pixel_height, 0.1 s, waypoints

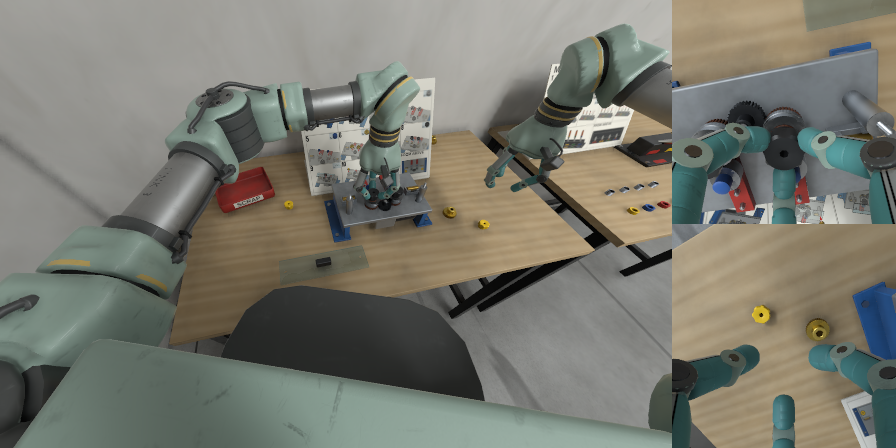R 399 366 406, 0 100 0, -72 0 69, 43, tips 0 -29 147, 26 15 146, -25 14 146. L 97 414 415, 0 100 -1, -86 0 -52, 24, tips 0 20 145, 17 -10 145, -18 -10 145. Base. Camera 539, 0 80 60, 100 0 0

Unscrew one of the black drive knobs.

R502179173500499501499i499499500m500500500 L373190127500524500499t500501500i501499500m499499500 B500500500
